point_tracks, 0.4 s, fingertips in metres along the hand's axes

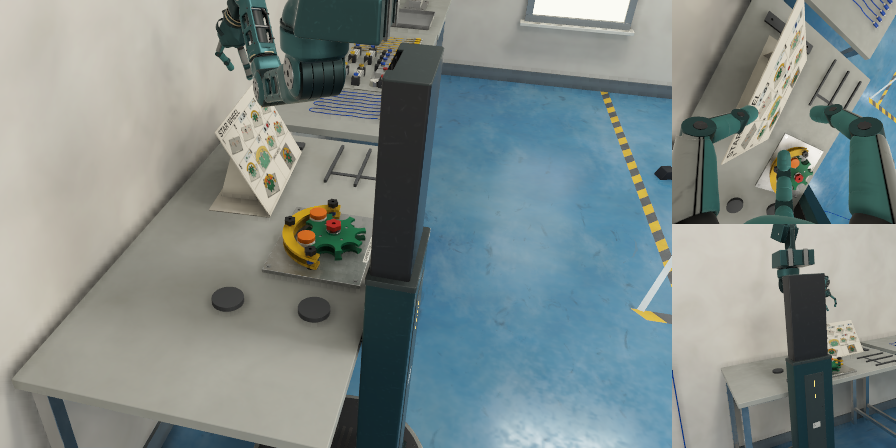R -260 -451 1826, 13 61 78, 97 6 -22, 70, tips 0 -43 152, 37 21 152, -38 22 152. Base. Camera 1053, 2 -83 -56
0: (233.3, 30.0, 1.732)
1: (229.4, 65.2, 1.836)
2: (259.1, 65.5, 1.816)
3 thumb: (0.000, -0.043, 0.152)
4 index: (0.037, 0.021, 0.152)
5 middle: (-0.038, 0.022, 0.152)
base: (0.000, 0.000, 0.000)

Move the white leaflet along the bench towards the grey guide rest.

done
